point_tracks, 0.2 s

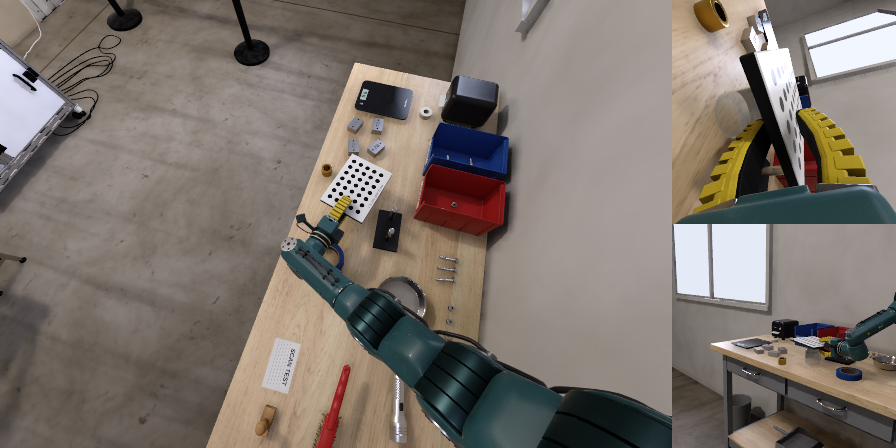R 33 -64 793, 52 -74 43, 7 -46 -88, 31. Base. Camera 822, 0 -36 -93
0: (324.7, 231.6, 0.742)
1: (344.8, 206.8, 0.816)
2: (346.6, 197.9, 0.770)
base: (0.000, 0.000, 0.000)

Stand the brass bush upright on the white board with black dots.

0: (324.6, 231.4, 0.741)
1: (344.6, 207.1, 0.818)
2: (346.6, 197.1, 0.767)
